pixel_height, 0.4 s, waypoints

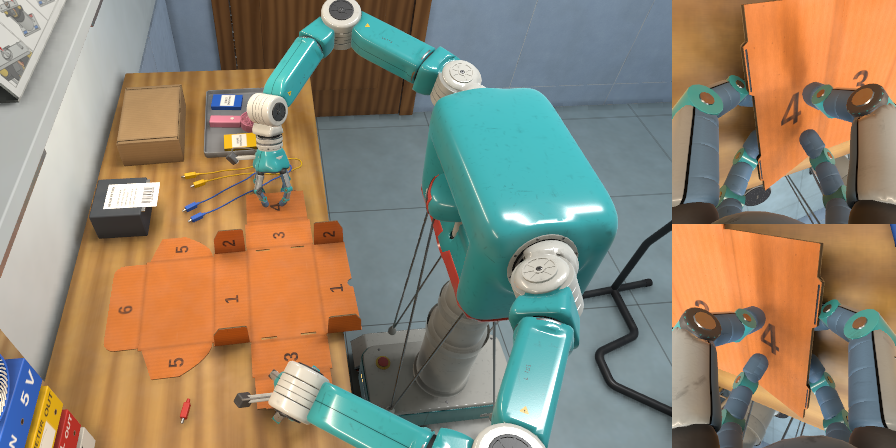R -119 930 897, 4 92 -39, 61 29 74, 39, tips 0 -26 123, 27 0 123, 0 26 123, -27 0 123. L -42 930 411, -6 92 39, -79 -28 54, 40, tips 0 27 123, 27 0 123, 0 -26 123, -26 0 123. Base. Camera 958, 2 75 66, 100 -3 0

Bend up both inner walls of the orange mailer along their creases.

R272190076512500502499t500500500i500500500m500499500r500500500 L293370076488500498500t500500500i500500500m500500500r500500500 B500500500
